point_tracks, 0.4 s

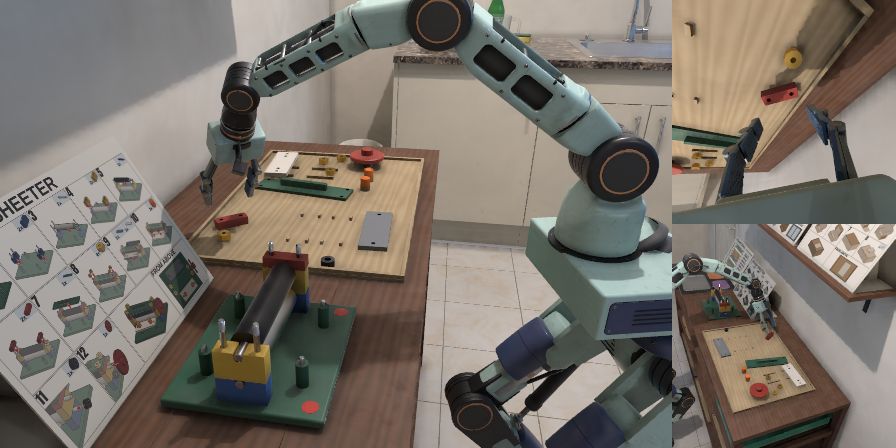R -223 -68 1205, -23 59 78, -88 21 -42, 78. Base. Camera 548, -1 -90 -44
0: (233.2, 151.1, 1.112)
1: (250.2, 186.2, 1.225)
2: (205.0, 195.1, 1.184)
base: (0.000, 0.000, 0.000)

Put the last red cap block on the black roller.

0: (234.1, 158.5, 1.115)
1: (250.8, 192.8, 1.229)
2: (205.7, 201.8, 1.187)
